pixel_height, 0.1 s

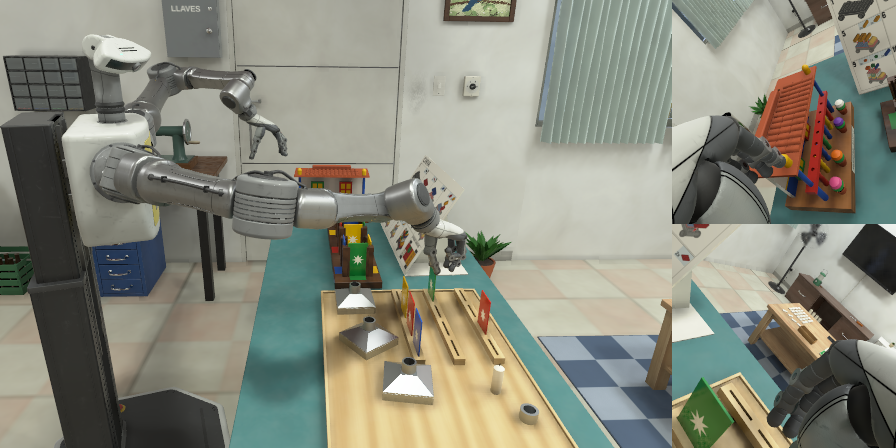R 263 506 1042, 9 99 6, 89 -10 45, 19, tips 16 33 134, 26 68 135, 7 68 135, -11 43 71. L -230 383 1665, 0 100 0, -82 0 -57, 104, tips 9 10 133, 25 -112 135, 6 -113 135, -11 -113 131. Base. Camera 649, 0 36 93, 100 -1 0

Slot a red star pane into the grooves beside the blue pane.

R456271139499519499501t500500500m500499500r500500500 L268153265 B500500500
